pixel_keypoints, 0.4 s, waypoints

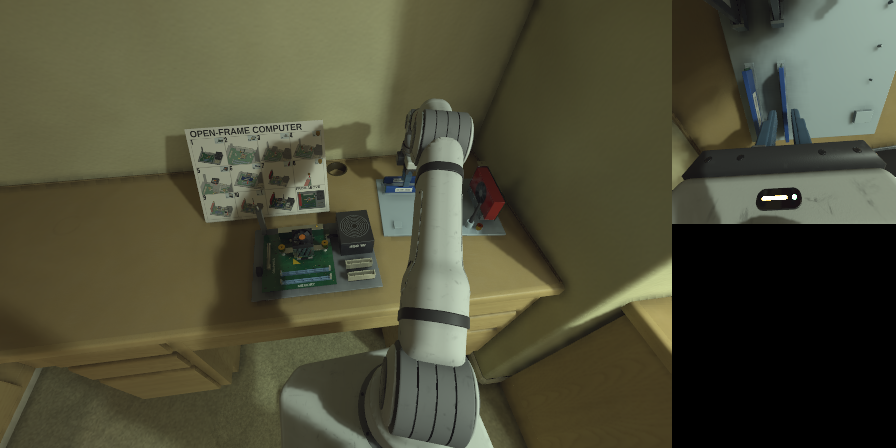R 243 -152 1043, 0 64 77, 2 77 -64, 20. Camera 778, 0 -64 -77

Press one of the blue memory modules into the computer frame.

R573403525
